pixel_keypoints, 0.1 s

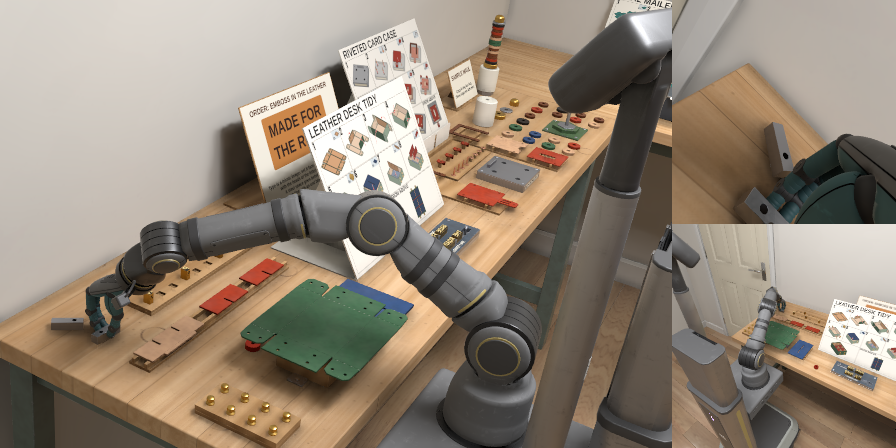R -369 167 1485, -12 88 46, -83 -34 45, 9, tips 13 28 104, 17 49 105, 3 50 105. Base. Camera 887, 12 -88 -46

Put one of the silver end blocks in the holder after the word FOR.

R270554498275653500266647497t501514495i499491497m500495498 B500500500
